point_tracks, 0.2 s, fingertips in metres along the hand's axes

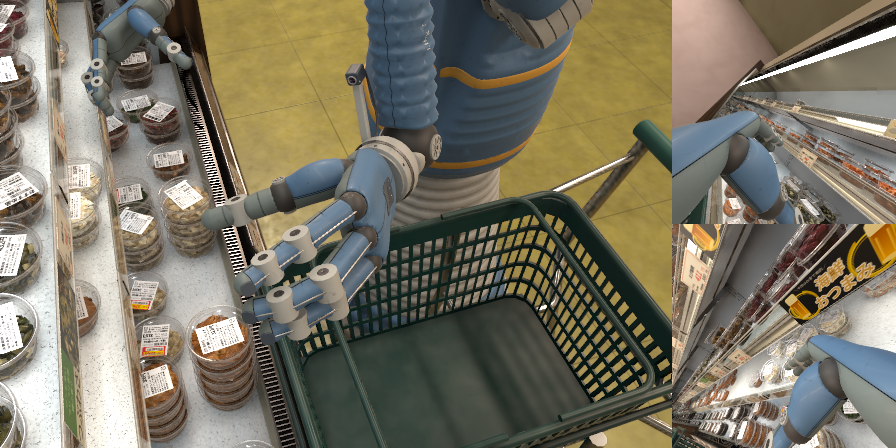R -398 -300 1291, 45 81 -38, -89 42 -15, 154, tips 26 -17 196, 37 167 198, 7 168 200, -22 168 194. L -104 26 666, -90 38 -22, -36 -37 85, 154, tips 26 17 196, 37 -167 199, 7 -168 200, -22 -169 194. Camera 1161, 0 -66 -75
0: (122.1, 35.4, 1.336)
1: (180.2, 60.0, 1.303)
2: (100.7, 93.1, 1.278)
3 thumb: (0.026, -0.017, 0.196)
4 index: (0.037, 0.167, 0.198)
5 middle: (0.007, 0.168, 0.200)
6 ring: (-0.022, 0.168, 0.194)
10: (338.8, 205.4, 0.692)
11: (219.8, 217.7, 0.741)
12: (257.9, 285.0, 0.592)
13 thumb: (0.026, 0.017, 0.196)
14 index: (0.037, -0.167, 0.199)
15 middle: (0.007, -0.168, 0.200)
16 ring: (-0.022, -0.169, 0.194)

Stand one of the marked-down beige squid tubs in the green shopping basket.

0: (137.7, 41.6, 1.353)
1: (195.4, 63.7, 1.317)
2: (122.8, 104.4, 1.316)
10: (338.6, 205.8, 0.693)
11: (219.7, 217.9, 0.741)
12: (257.8, 285.4, 0.593)
